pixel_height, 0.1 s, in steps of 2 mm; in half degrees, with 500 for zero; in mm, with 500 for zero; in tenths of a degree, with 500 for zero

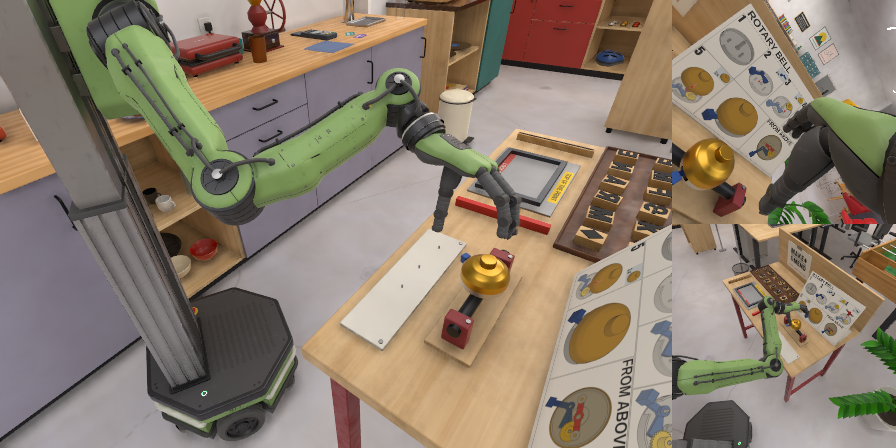R 178 353 439, 4 88 -47, 75 -34 -57, 92, tips 14 -6 125, 21 101 126, 3 100 125, -12 100 122. Base. Camera 1416, -3 61 79, 100 5 0

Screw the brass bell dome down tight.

R451207538489487495500t500500500i500500500m501500500r500500500 B500500500
